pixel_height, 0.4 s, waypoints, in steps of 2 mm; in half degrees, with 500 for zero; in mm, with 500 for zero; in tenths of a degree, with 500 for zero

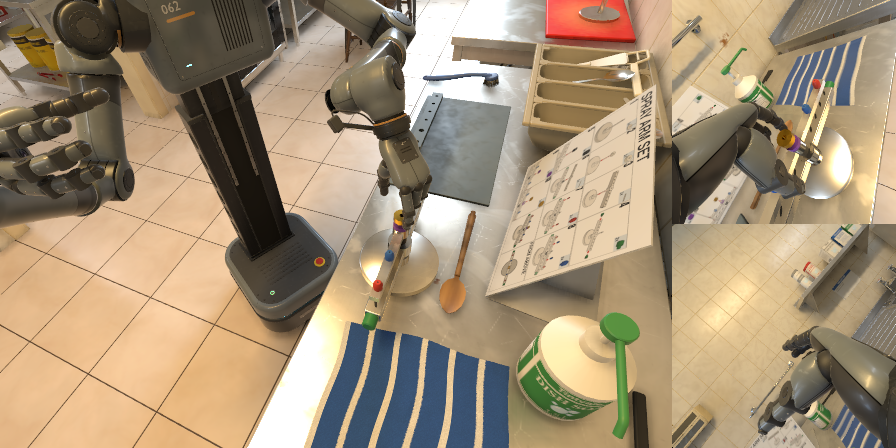R -268 180 309, 94 -11 32, 30 -18 -94, 96, tips 17 -13 122, 29 106 123, 6 107 125, -18 107 121. L 73 508 467, -3 100 5, -47 -6 88, 51, tips 17 -1 123, 28 -93 125, 6 -43 75, -13 -40 66. Base. Camera 1529, -7 76 64, 100 9 0

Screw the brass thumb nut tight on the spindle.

R081115675t500500500 L383197510500500500499t500500500i500503501m500500500r500500500 B500500499
